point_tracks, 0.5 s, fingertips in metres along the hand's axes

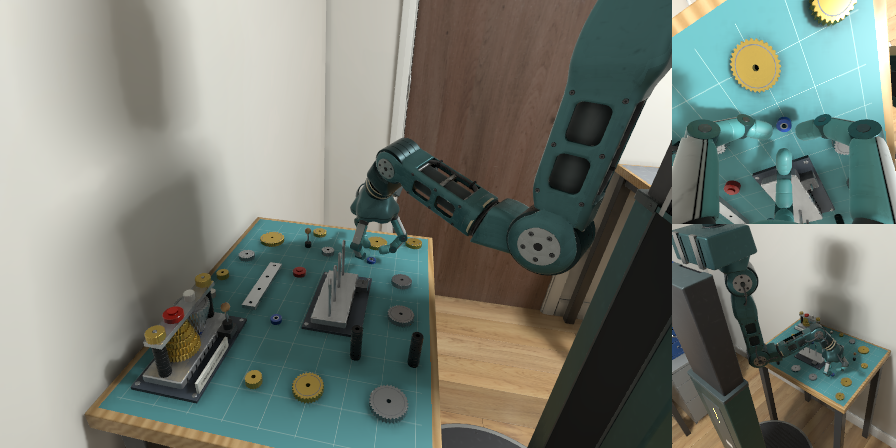R 78 63 819, -2 89 46, 40 43 -81, 30, tips 0 -23 137, 20 12 136, -20 12 136. Base. Camera 461, 3 -88 -47
0: (374.3, 201.9, 0.764)
1: (365.1, 246.4, 0.840)
2: (375.9, 257.6, 0.799)
3 thumb: (0.000, -0.023, 0.137)
4 index: (0.020, 0.012, 0.136)
5 middle: (-0.020, 0.012, 0.136)
base: (0.000, 0.000, 0.000)

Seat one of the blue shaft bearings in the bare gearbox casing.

0: (374.3, 207.8, 0.771)
1: (365.0, 251.1, 0.847)
2: (375.7, 262.6, 0.807)
4 index: (0.021, 0.012, 0.136)
5 middle: (-0.019, 0.012, 0.137)
